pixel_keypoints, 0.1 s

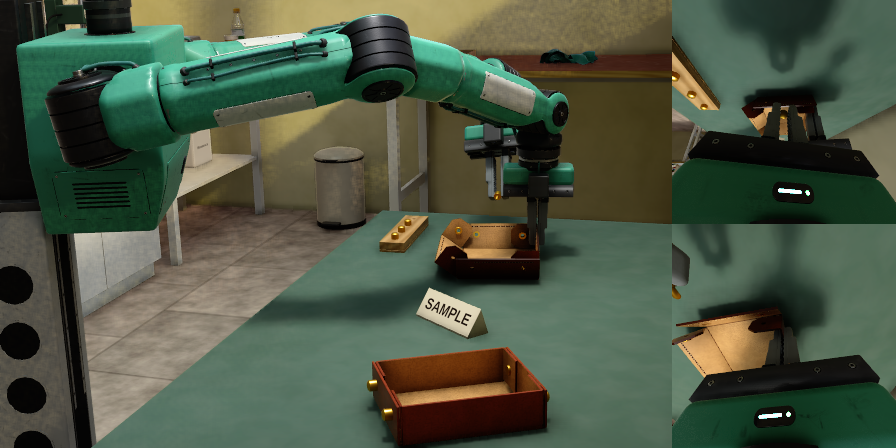R 332 21 1688, 3 96 26, 99 1 -17, 2. L 283 -56 1779, -3 96 -28, 92 -8 -37, 11. Base. Camera 503, -4 -96 -26

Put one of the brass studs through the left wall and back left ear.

R700411500693516500704517500 L676386506681475497670475493 B500500500
